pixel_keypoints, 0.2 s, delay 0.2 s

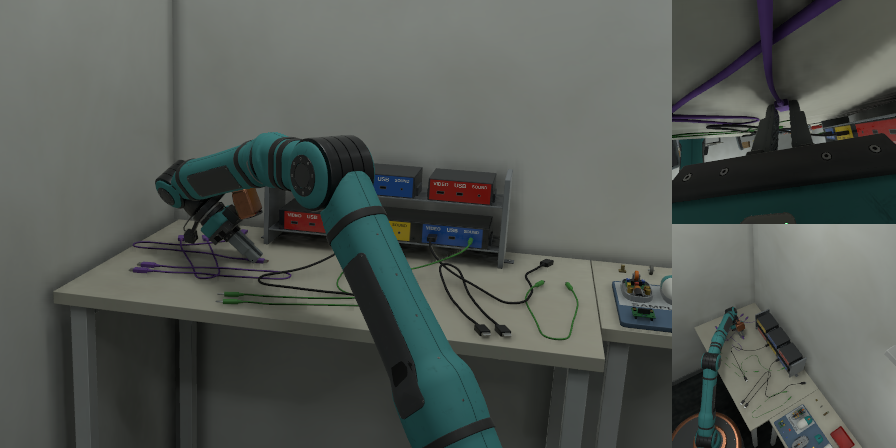R -177 68 1904, 72 69 3, 19 -24 95, 15. Camera 565, 4 -97 -25

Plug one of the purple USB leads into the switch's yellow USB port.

R383464490422525500423522493
